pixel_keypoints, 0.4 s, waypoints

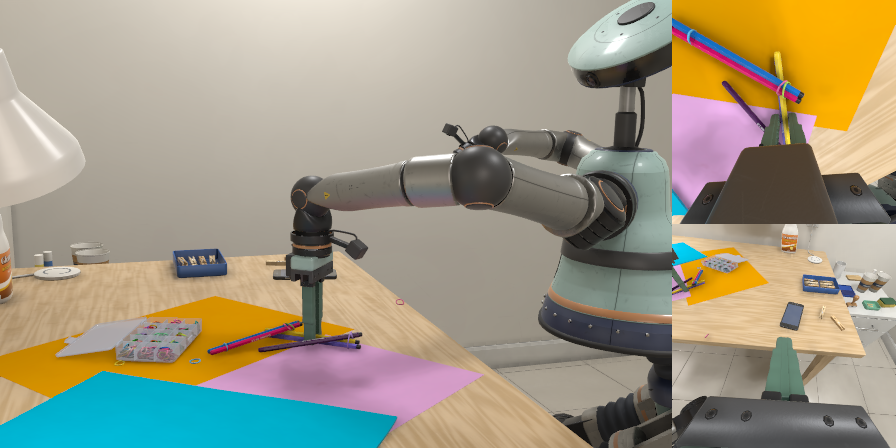R 168 -58 1740, -81 57 -13, -26 -16 95, 0. L -38 181 1282, 0 98 18, 39 -17 91, 13. Camera 417, 0 -98 -17

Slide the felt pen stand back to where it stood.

R617414500577461498573459502 L471552502475654502467663502
